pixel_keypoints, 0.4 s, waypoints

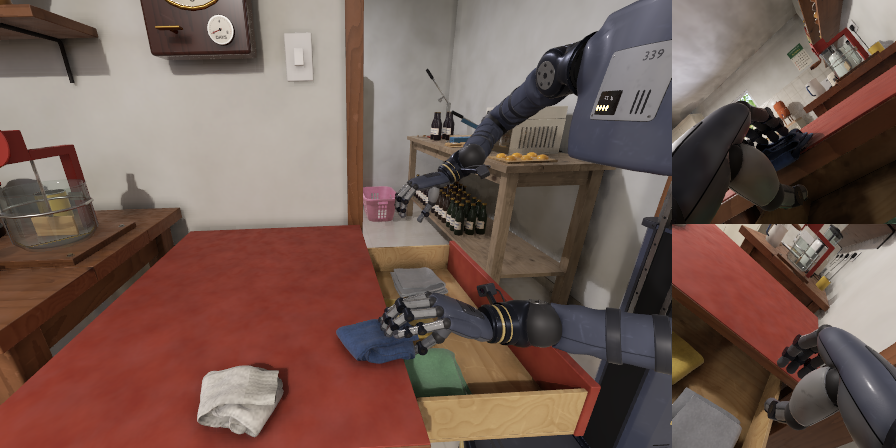R 210 -25 848, -32 91 28, -93 -25 -26, 39, tips 15 20 124, 21 74 125, 4 74 125, -13 75 122, -27 77 109. L 107 187 513, -81 57 17, 59 75 30, 64, tips 15 -7 124, 21 -86 125, 4 -86 125, -13 -87 122, -28 -89 109. Base. Camera 1161, -3 -94 -35

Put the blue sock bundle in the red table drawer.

R592424500585489501564480499t500499500i500500500m500500500r500501500l500500500 L624617507576696510548648506t500500500i500500500m500500500r500500500l500501500 B501500500
